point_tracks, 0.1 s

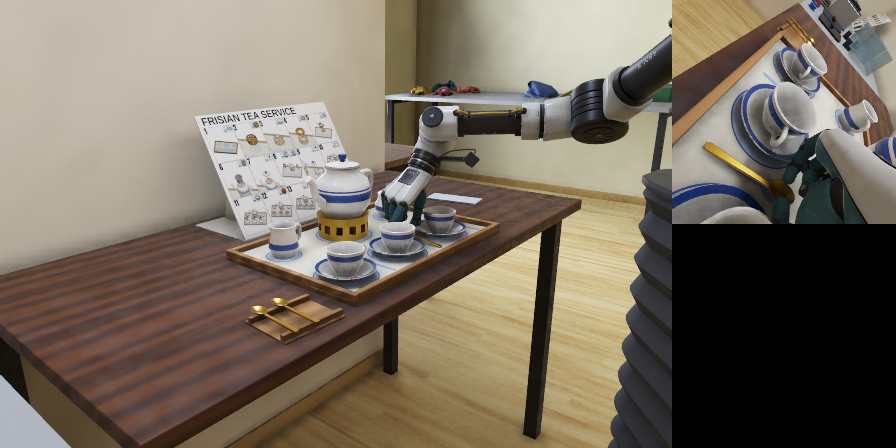R 147 20 1191, -4 92 38, -71 24 -66, 7, tips 18 31 106, 18 62 108, 7 44 67, -10 42 59, -22 41 53. Base. Camera 396, -2 -95 -30
0: (408.9, 178.9, 1.145)
1: (407.4, 230.7, 1.200)
2: (399.6, 233.9, 1.182)
3: (0.018, 0.031, 0.106)
4: (0.018, 0.062, 0.108)
5: (0.007, 0.044, 0.067)
6: (-0.010, 0.042, 0.059)
7: (-0.022, 0.041, 0.053)
base: (0.000, 0.000, 0.000)

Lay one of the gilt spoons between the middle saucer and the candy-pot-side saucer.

0: (408.9, 178.9, 1.145)
1: (407.1, 230.8, 1.199)
2: (399.8, 233.8, 1.182)
3: (0.019, 0.031, 0.106)
4: (0.018, 0.060, 0.107)
6: (-0.010, 0.041, 0.059)
7: (-0.021, 0.041, 0.054)
